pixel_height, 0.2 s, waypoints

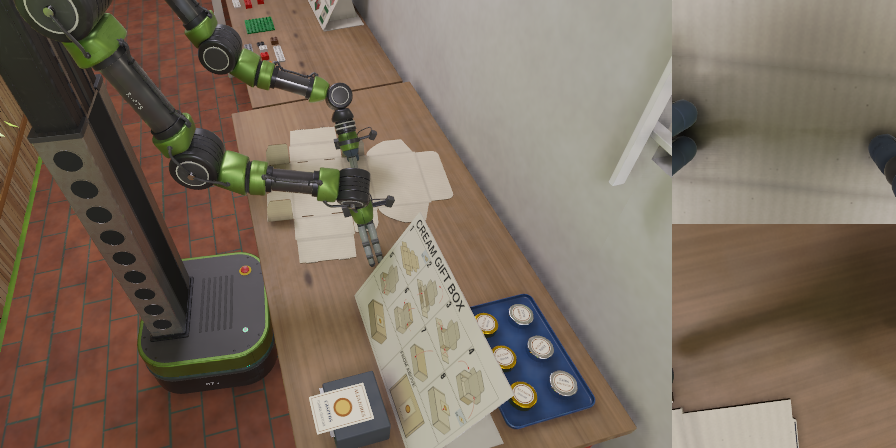R 51 1003 838, 23 96 -16, 10 -19 -98, 126, tips 0 -75 145, 12 74 147, -12 74 147. L 18 1033 1152, 16 99 3, 12 2 -99, 101, tips 0 60 146, 12 -57 147, -12 -59 146. Base. Camera 1052, -3 74 67, 100 4 0

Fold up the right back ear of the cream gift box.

R370244041491500499499t500499500i500500500m500500500 L354171008499501499498t500499500i500500500m500506503 B500500500
